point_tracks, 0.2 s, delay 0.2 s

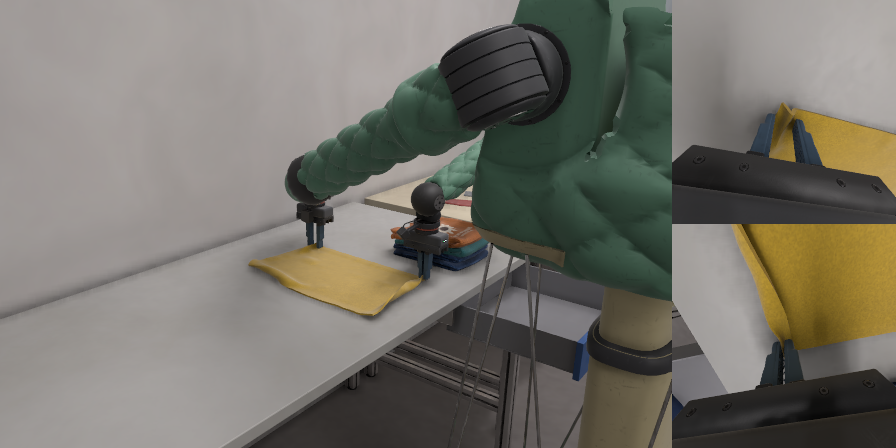R 238 134 1707, 0 95 31, -77 -20 61, 4. L -64 58 1947, 0 95 31, 77 20 -60, 26. Base. Camera 1473, 0 -95 -31
0: (425.4, 230.6, 1.670)
1: (427.2, 274.0, 1.700)
2: (419.6, 271.8, 1.714)
10: (313.7, 204.2, 1.909)
11: (319.9, 243.4, 1.933)
12: (308.5, 240.2, 1.961)
base: (0.000, 0.000, 0.000)

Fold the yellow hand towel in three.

0: (425.4, 230.8, 1.670)
1: (427.2, 274.2, 1.700)
2: (419.6, 272.0, 1.715)
10: (307.5, 202.9, 1.926)
11: (313.7, 241.8, 1.949)
12: (302.5, 238.6, 1.977)
